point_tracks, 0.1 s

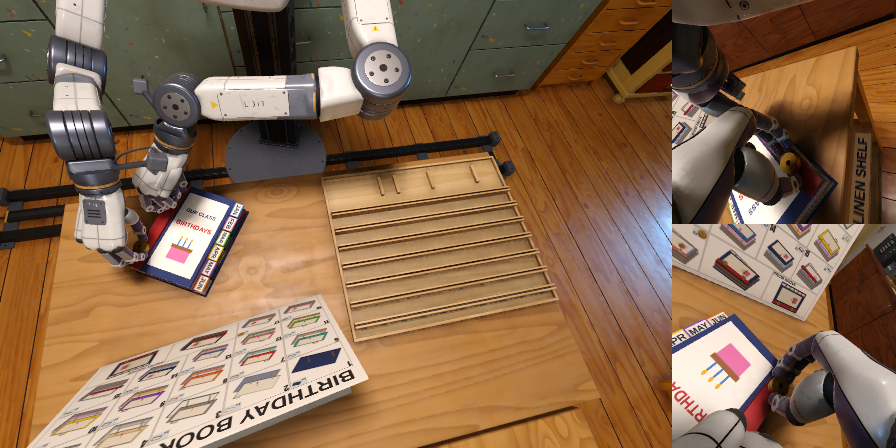R -378 42 593, -8 40 92, -5 92 -40, 17, tips 15 30 124, 24 62 126, 6 62 125, -10 43 56, -22 42 51. L -341 -60 640, -8 40 91, 65 -68 35, 31, tips 15 -24 125, 24 -69 125, 6 -70 125, -10 -41 66, -22 -39 59. Base. Camera 656, 8 -39 -92
0: (99.4, 219.5, 0.483)
1: (141.1, 235.8, 0.600)
2: (135.2, 254.1, 0.585)
3: (0.015, 0.030, 0.124)
4: (0.024, 0.062, 0.126)
5: (0.006, 0.062, 0.125)
6: (-0.010, 0.043, 0.056)
7: (-0.022, 0.042, 0.051)
10: (141.7, 160.1, 0.530)
11: (180.5, 186.1, 0.649)
12: (160.1, 201.9, 0.631)
13: (0.015, -0.024, 0.125)
14: (0.024, -0.069, 0.125)
15: (0.006, -0.070, 0.125)
16: (-0.010, -0.041, 0.066)
17: (-0.022, -0.039, 0.059)
base: (0.000, 0.000, 0.000)

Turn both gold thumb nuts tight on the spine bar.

0: (99.1, 219.2, 0.482)
1: (139.7, 239.3, 0.597)
2: (136.3, 250.0, 0.588)
3: (0.016, 0.041, 0.121)
4: (0.023, 0.056, 0.123)
5: (0.006, 0.057, 0.123)
6: (-0.011, 0.042, 0.056)
7: (-0.021, 0.041, 0.051)
10: (141.9, 160.0, 0.530)
11: (180.4, 186.4, 0.648)
12: (160.6, 201.7, 0.631)
13: (0.015, -0.026, 0.125)
14: (0.024, -0.070, 0.125)
15: (0.006, -0.069, 0.125)
16: (-0.010, -0.040, 0.065)
17: (-0.021, -0.039, 0.059)
